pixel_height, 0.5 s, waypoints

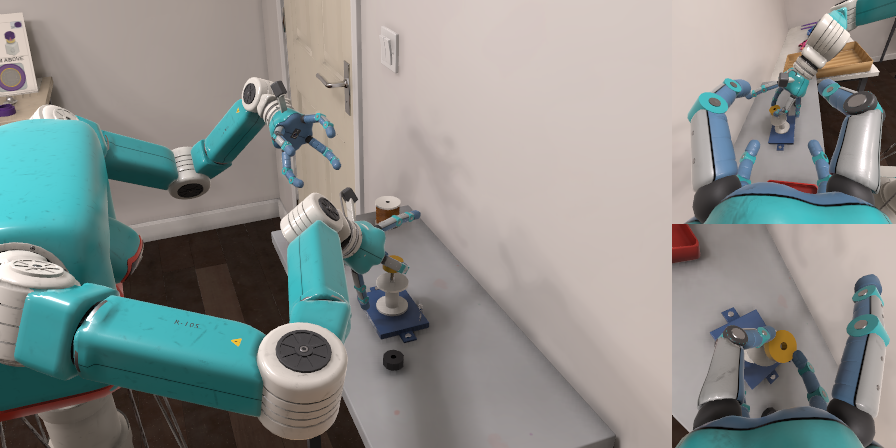R 72 595 885, 58 65 49, 63 2 -77, 29, tips 0 -22 123, 87 0 116, 0 21 122, -88 0 116. L -56 459 1014, 47 24 -85, -69 -50 -53, 94, tips 0 54 123, 53 0 123, 0 -53 123, -53 0 123. Base. Camera 711, -2 51 86, 100 4 0

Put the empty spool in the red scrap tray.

R429265155503500497485t500516492i492500504m500477488r510500505 L342191210508468524501t500500500i500500500m500500500r500500500 B500500500
